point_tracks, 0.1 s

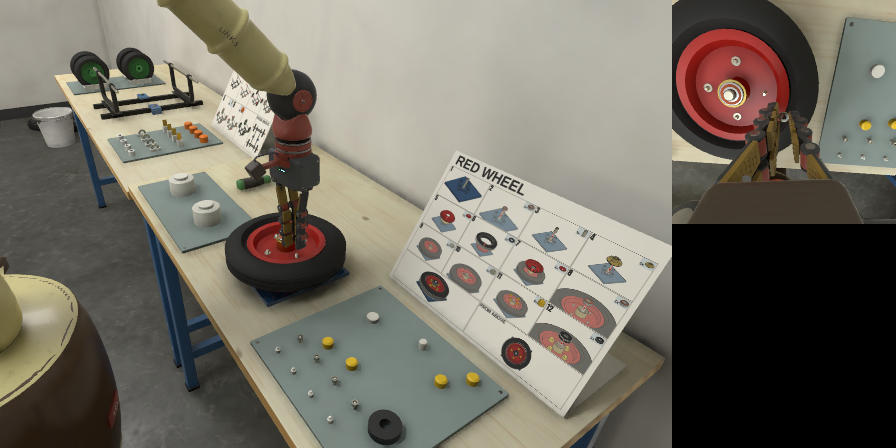R -78 26 910, -2 86 51, 67 39 -63, 12. Base. Camera 612, 3 -86 -52
0: (293.5, 180.6, 0.849)
1: (290.2, 233.0, 0.920)
2: (300.5, 239.7, 0.900)
base: (0.000, 0.000, 0.000)

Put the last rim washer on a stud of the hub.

0: (293.1, 178.5, 0.870)
1: (290.8, 229.6, 0.942)
2: (298.4, 236.3, 0.921)
